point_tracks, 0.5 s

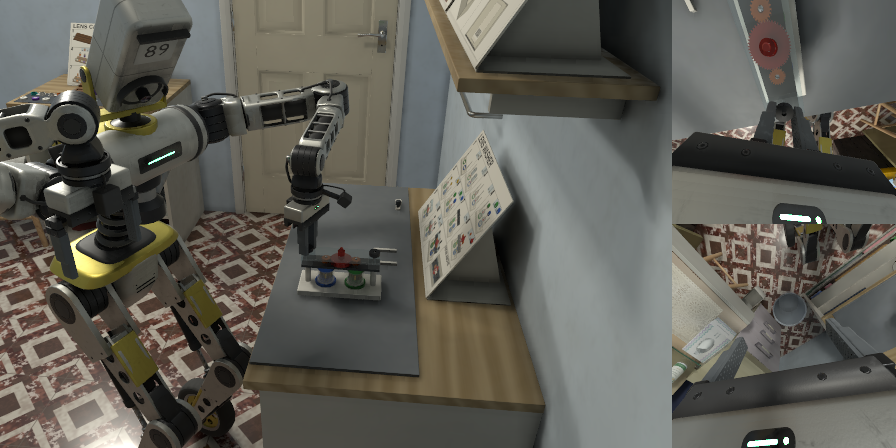R -352 40 841, -2 87 50, 49 -42 76, 110. L -64 50 1245, -2 87 50, -50 42 -75, 23. Base. Camera 1539, 2 -87 -50
0: (86.8, 177.4, 0.781)
1: (66.0, 270.4, 0.791)
2: (135.5, 230.7, 0.890)
10: (306.3, 197.9, 1.185)
11: (301.4, 249.8, 1.229)
12: (311.7, 241.2, 1.261)
base: (0.000, 0.000, 0.000)

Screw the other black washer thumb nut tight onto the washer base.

0: (86.7, 177.5, 0.781)
1: (66.0, 270.5, 0.791)
2: (135.4, 230.8, 0.890)
10: (305.9, 198.0, 1.184)
11: (301.9, 245.5, 1.244)
12: (310.8, 245.7, 1.244)
base: (0.000, 0.000, -0.001)
